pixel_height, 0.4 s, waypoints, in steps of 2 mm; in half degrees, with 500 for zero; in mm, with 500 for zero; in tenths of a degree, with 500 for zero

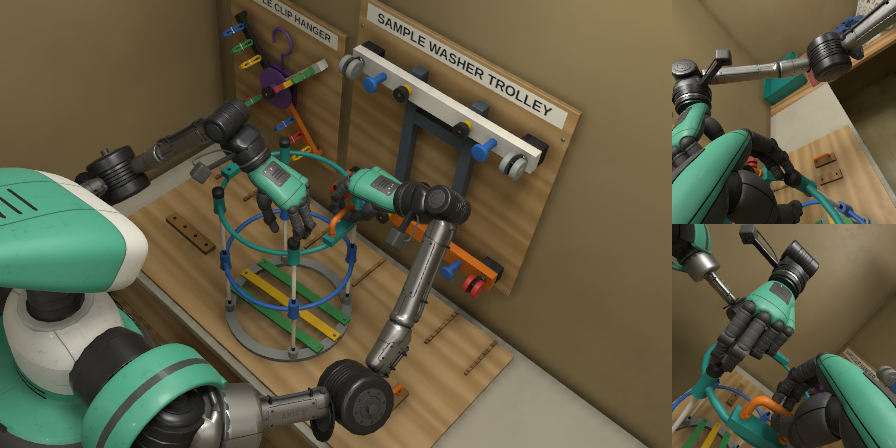R 68 953 880, -36 89 26, -71 -45 55, 6, tips 14 37 124, 23 58 125, 6 58 125, -10 43 56, -22 42 51. L -35 965 841, 9 99 -3, -85 10 51, 30, tips 15 -24 125, 24 -69 125, 6 -69 126, -10 -40 66, -22 -39 59. Base. Camera 2204, 4 75 67, 100 -6 0

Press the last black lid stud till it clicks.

R344212624500500500494t501519493i498491497m499490495r500499500l500500500 L285230619501500501499t500501500i500500500m499500499r500500500l500500500 B500500500
